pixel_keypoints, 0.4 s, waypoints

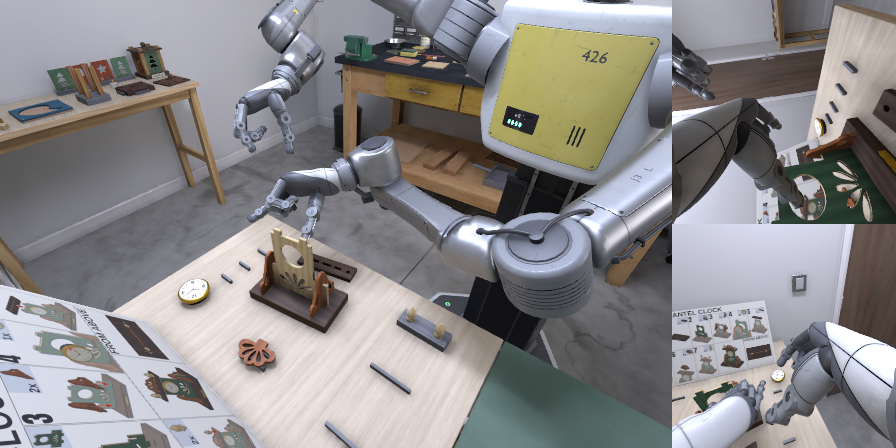R -144 -152 670, 11 99 -7, -94 8 -34, 48, tips 10 -3 134, 24 73 134, 5 51 93, -13 43 82. L -109 9 645, -49 83 -28, 86 40 -31, 72, tips 9 10 133, 16 -111 135, 7 -47 81, -11 -44 72. Base. Camera 539, -2 -79 -61

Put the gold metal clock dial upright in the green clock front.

R418293489439382489407382494t500500500i499480493m500510514r500498507 L474431499459519502425494496t502489501i500508501m500500500r500500501 B500500500
